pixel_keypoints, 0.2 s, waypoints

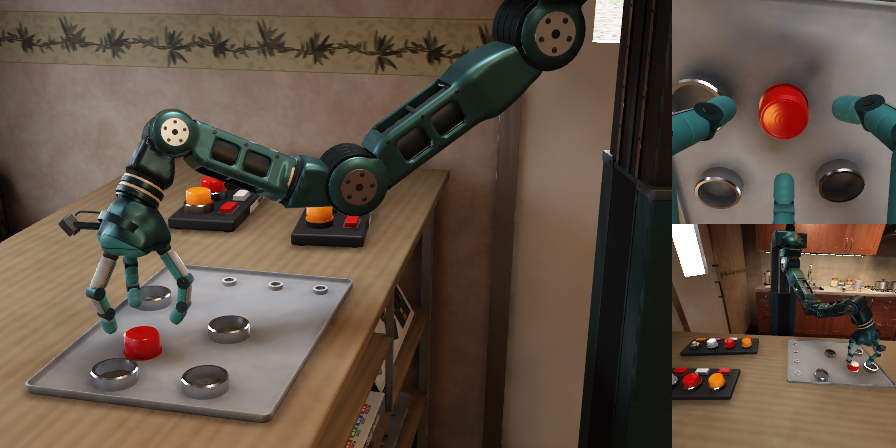R -267 119 1238, 1 95 31, 64 -24 73, 83, tips 0 -49 152, 43 25 152, -43 25 152. Base. Camera 1405, -1 -95 -31

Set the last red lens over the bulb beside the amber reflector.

R298507501275648502333615500t500501500i499500500m500500500 B500500500
